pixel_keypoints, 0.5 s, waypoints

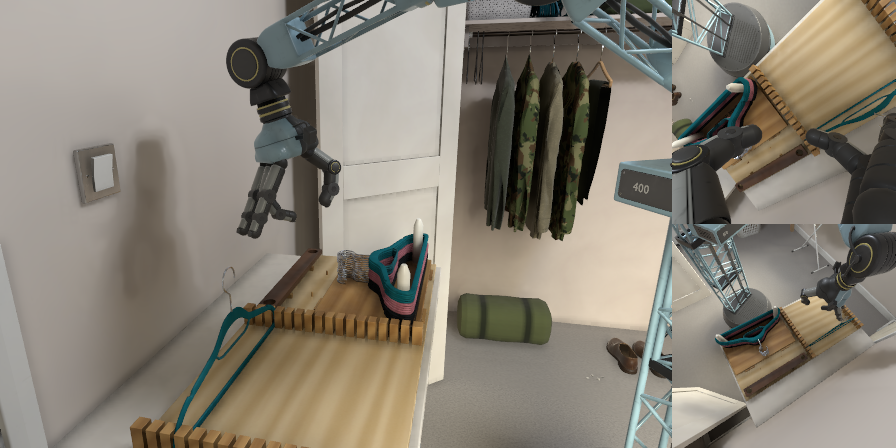R -52 -28 906, 30 91 27, -80 40 -45, 55, tips 0 -40 164, 30 125 157, 0 38 165, -30 123 158. Base. Camera 541, -1 -96 -30

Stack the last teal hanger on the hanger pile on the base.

R427424401464498436448530408t500500500i500500500m500500500r500502498
